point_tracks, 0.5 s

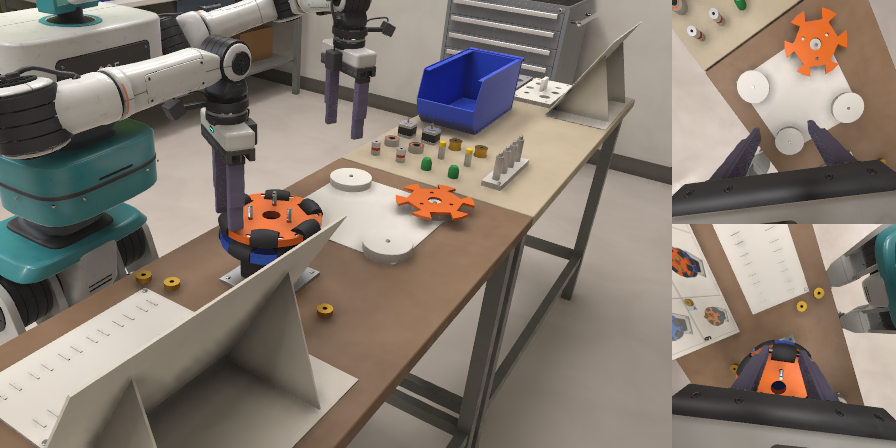R -178 -17 1075, -6 87 48, -45 -45 77, 55. L 16 -207 1352, -6 87 48, 55 43 -72, 87. Base. Camera 1520, 6 -87 -48
0: (226.4, 145.4, 1.017)
1: (235.6, 222.9, 1.046)
2: (221.1, 203.0, 1.104)
10: (346.4, 67.4, 1.294)
11: (357.3, 132.7, 1.314)
12: (328.9, 116.2, 1.390)
base: (0.000, 0.000, 0.000)

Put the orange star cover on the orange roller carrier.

0: (198.9, 128.0, 0.958)
1: (209.0, 210.2, 0.988)
2: (196.3, 190.9, 1.043)
10: (352.2, 71.4, 1.301)
11: (362.9, 136.3, 1.320)
12: (334.4, 119.7, 1.397)
